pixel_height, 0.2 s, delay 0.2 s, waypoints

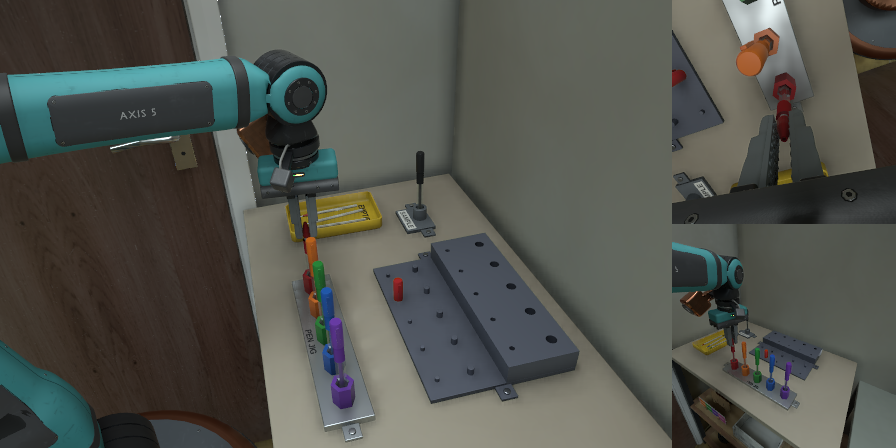R -83 461 682, 0 100 0, -100 0 -9, 11. Camera 597, -4 56 83, 100 8 0

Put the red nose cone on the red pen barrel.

R305228134499625499498
